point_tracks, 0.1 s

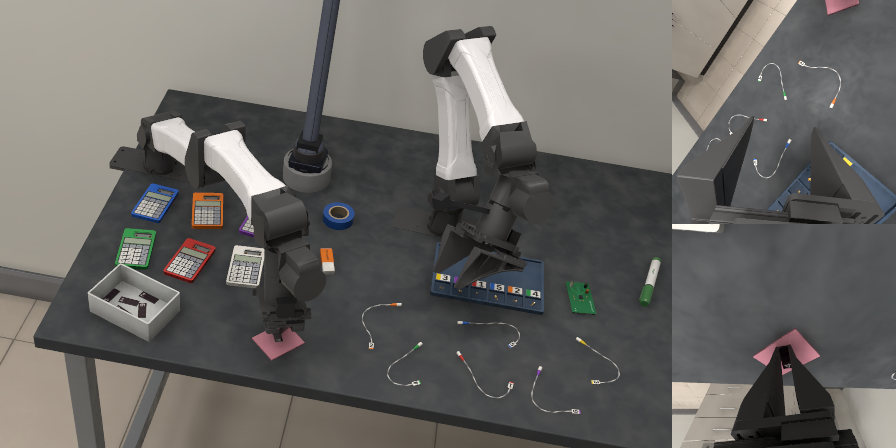R -103 178 1645, -5 87 50, 98 -6 20, 13. L 194 87 1633, -40 91 15, -36 -30 88, 75. Camera 1245, 9 -75 -66
0: (276.6, 267.5, 1.586)
1: (266.2, 326.6, 1.642)
2: (284.9, 325.1, 1.649)
10: (477.2, 209.9, 1.615)
11: (435.5, 264.0, 1.675)
12: (461.1, 283.2, 1.591)

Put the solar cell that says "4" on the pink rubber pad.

0: (276.8, 267.4, 1.585)
1: (262.4, 327.1, 1.640)
2: (289.7, 324.7, 1.649)
10: (477.2, 209.9, 1.615)
11: (435.5, 264.0, 1.675)
12: (461.2, 283.2, 1.591)
